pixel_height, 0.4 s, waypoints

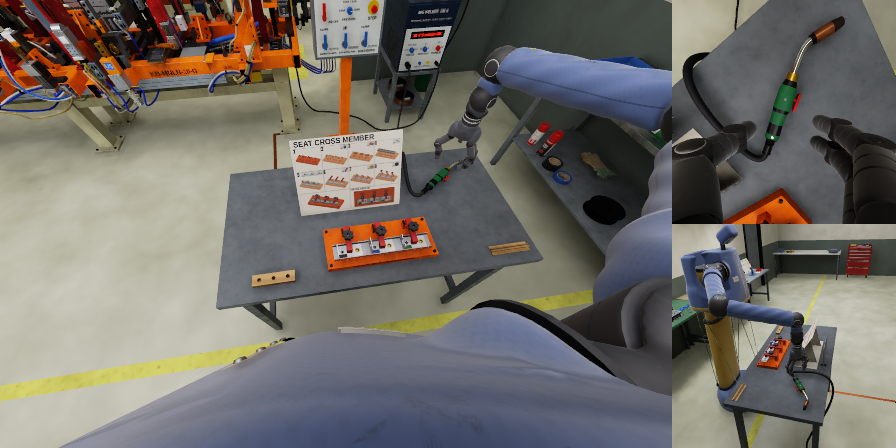R 464 706 746, 1 100 2, 86 0 -51, 72, tips 0 -48 177, 15 46 178, -15 47 178. Base. Head -8 58. Camera 843, 0 85 52, 100 1 0

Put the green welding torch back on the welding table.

done
